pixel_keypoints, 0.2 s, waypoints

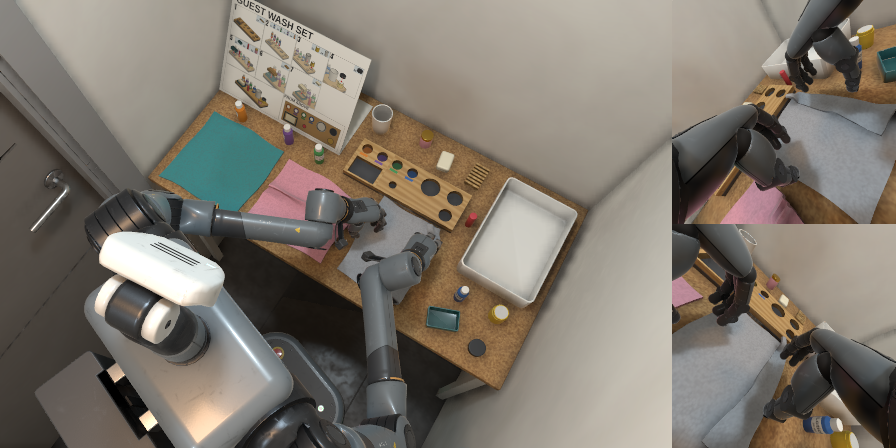R 196 87 1386, 8 40 91, 53 -79 30, 69, tips 17 4 124, 27 90 125, 6 90 125, -16 90 121. L 77 15 1421, 3 44 90, -90 40 -16, 37, tips 17 -20 124, 26 -73 124, 6 -74 125, -15 -74 121. Base. Camera 1408, 0 -36 -93

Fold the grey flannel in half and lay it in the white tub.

R570523512561574510579528511t500500500i500500500m500500500r500500500 L529479512519517511537508509t500500500i500500500m500500500r500500500 B500500500
